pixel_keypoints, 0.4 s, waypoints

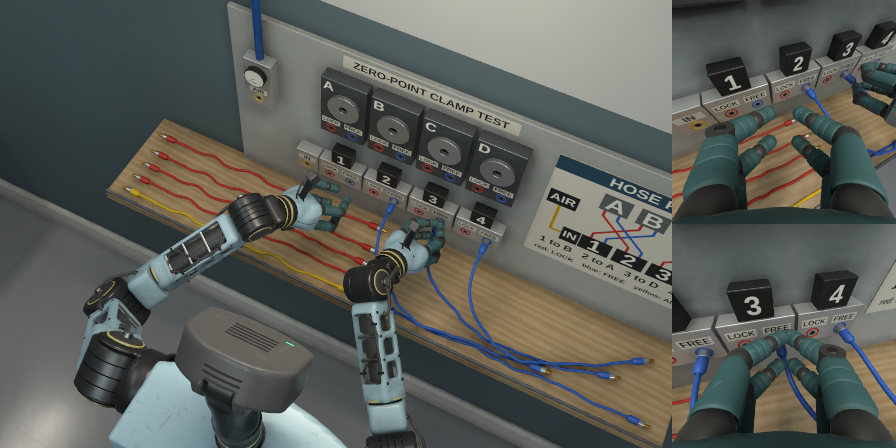R 186 15 1664, 59 -41 70, 77 56 -31, 0, tips 19 -2 131, 19 7 133, -19 11 133, -19 -6 132. L -1 -43 1661, 66 -14 73, 60 68 -41, 16, tips 19 17 131, 19 -16 131, -19 -16 131, -19 17 131. Base. Camera 1559, 2 -53 -85

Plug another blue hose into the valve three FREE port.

R561548500587502501601516498t500485500i500510498m500506498r500488499 L435493521490505509482480512t500500501i500499501m500499501r500500500 B500500500
